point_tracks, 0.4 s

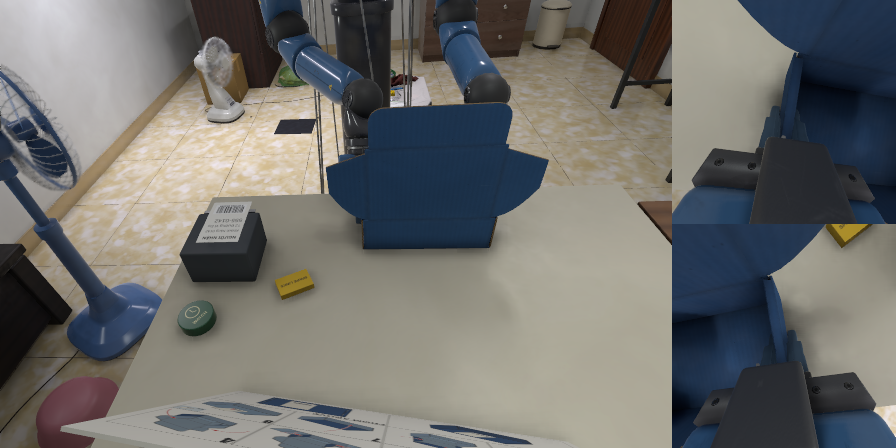R 57 -14 768, 3 98 19, -99 1 11, 13. L 281 -15 744, 3 98 18, -99 1 11, 14. Base. Camera 1323, -8 -75 -65
0: (362.8, 154.4, 0.745)
1: (372.2, 215.7, 0.766)
2: (355.7, 215.9, 0.770)
10: (483.5, 151.6, 0.722)
11: (471.8, 215.1, 0.746)
12: (490.2, 214.9, 0.742)
base: (0.000, 0.000, 0.000)

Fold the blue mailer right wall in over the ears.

0: (363.8, 162.1, 0.757)
1: (375.5, 222.4, 0.776)
2: (354.3, 222.6, 0.780)
10: (482.9, 154.2, 0.726)
11: (471.4, 217.3, 0.749)
12: (488.7, 217.2, 0.746)
